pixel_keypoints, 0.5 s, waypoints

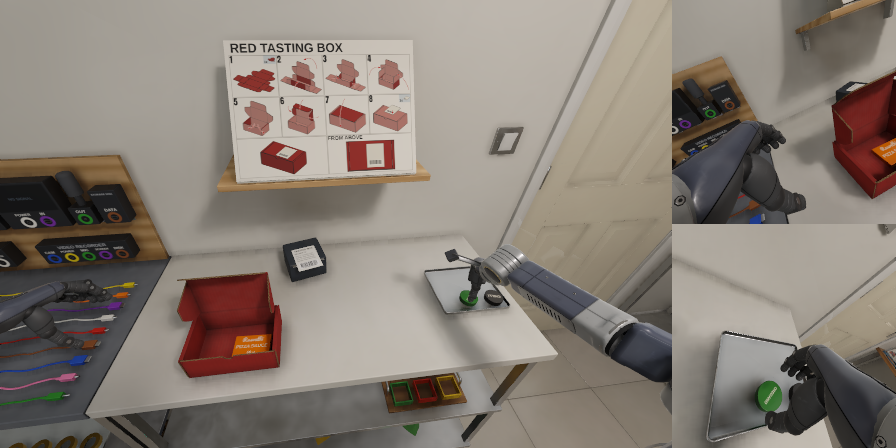R 393 183 773, 2 79 61, 43 -55 71, 62, tips 15 8 124, 21 85 125, 4 86 125, -12 86 122, -27 89 109. L -485 186 529, 34 62 71, 5 74 -67, 80, tips 15 0 125, 21 -94 125, 4 -94 125, -13 -94 122, -27 -94 107. Base. Head -7 36. Camera 1477, 0 -81 -58

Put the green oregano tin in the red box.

R641564536628623529629588536t500500500i500501500m500501500r499501500l499502499 L185599502241675505268607498t500500500i500500500m500500500r500500500l500499500 B500500500
